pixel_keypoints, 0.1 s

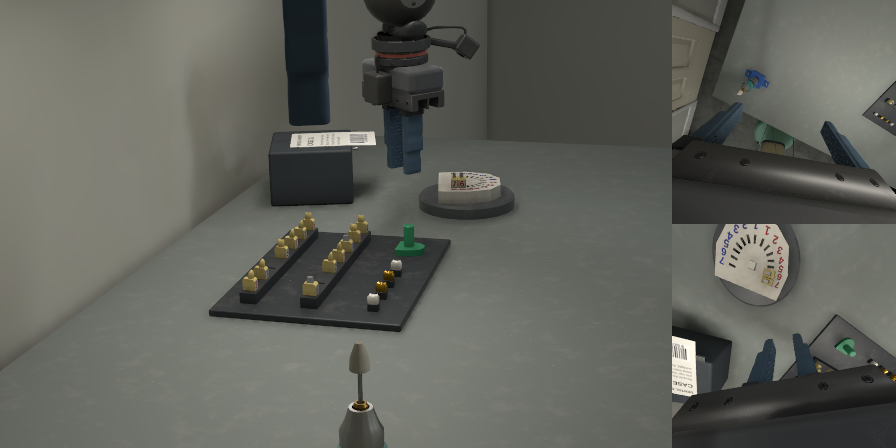R 83 -78 1372, 4 95 32, 50 25 -83, 26. L -15 -81 633, 4 95 31, -1 -31 95, 110. Base. Camera 437, -4 -95 -31

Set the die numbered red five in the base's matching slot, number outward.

R546263492534403492562415492 L463073500 B500500500
